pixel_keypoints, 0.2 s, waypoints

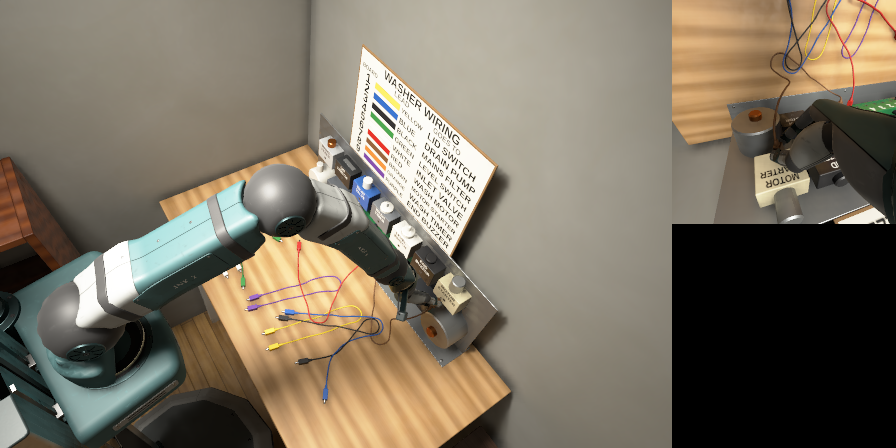R 231 188 1063, 86 36 35, -42 14 90, 0, tips 15 35 124, 16 56 125, 7 45 64. Base. Camera 1134, 7 -59 -80

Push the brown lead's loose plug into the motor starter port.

R558590502601615504598614498t502524490i505475488m500500500 B500500500
